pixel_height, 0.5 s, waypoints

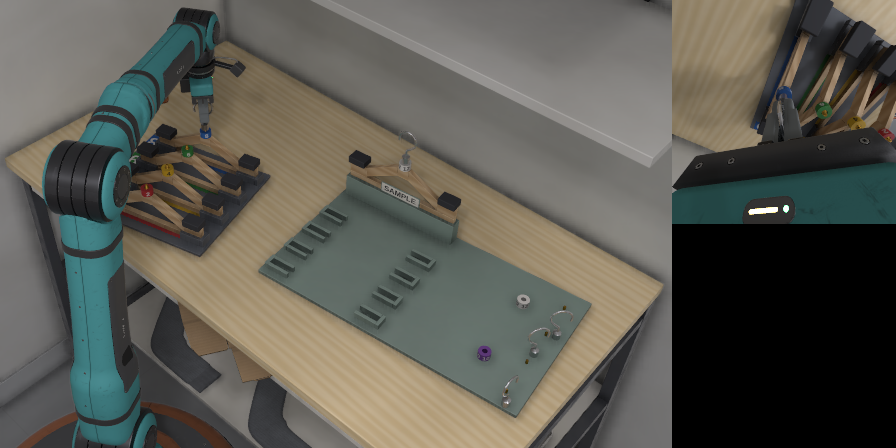R -264 1225 1610, 0 100 0, 16 0 -99, 3. Camera 1376, 2 69 72, 100 -3 0

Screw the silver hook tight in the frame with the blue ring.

R203115151500383500540
